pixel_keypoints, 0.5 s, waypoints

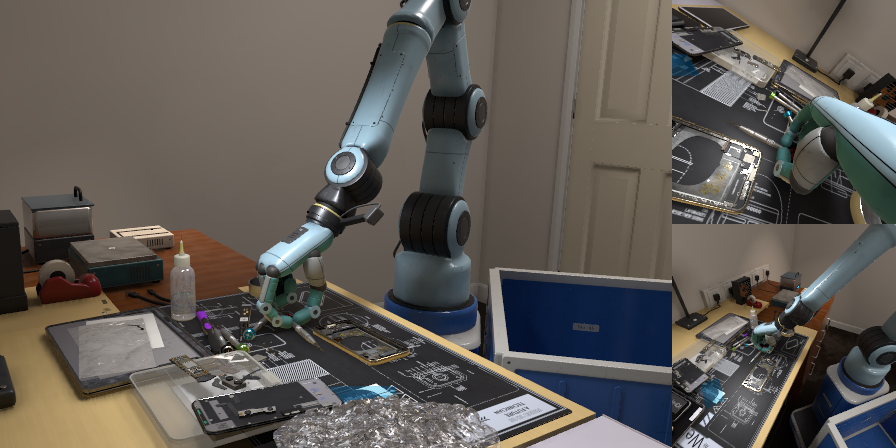R -69 159 975, 0 99 10, -87 5 -48, 0, tips 21 45 128, 22 65 130, 8 54 75, -12 51 67, -27 50 61. Camera 361, 2 -98 -21

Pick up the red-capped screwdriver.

R454537500t500497500i500503500m500500500r500500500l501500501
